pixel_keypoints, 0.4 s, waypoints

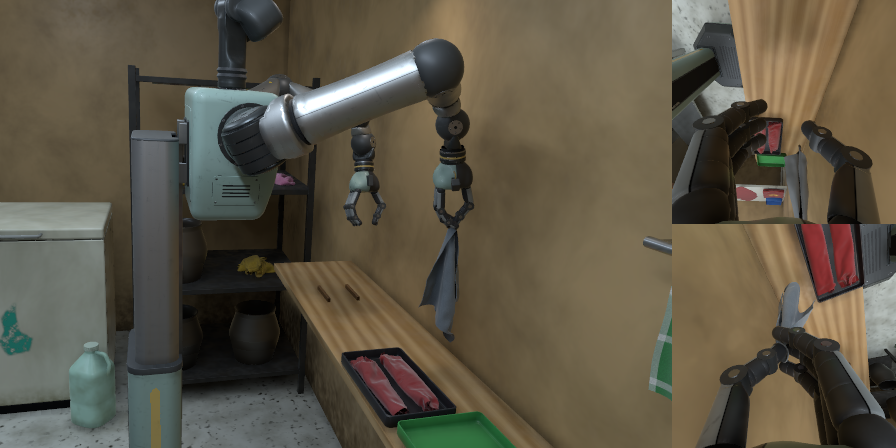R 282 -9 1377, 8 93 36, -100 6 6, 0, tips 0 -6 144, 23 -3 144, 0 9 149, -23 0 144. L 90 -12 1727, 3 100 -1, 95 -2 30, 40, tips 0 30 145, 23 -28 146, 0 -29 147, -23 -28 146. Base. Camera 691, 6 -97 -23

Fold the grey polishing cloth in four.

R610416508612487506604486509t500508496i500500500m500489496r500500500 L524438513535495505519496507t500500500i500500500m500501500r500500500 B500500500
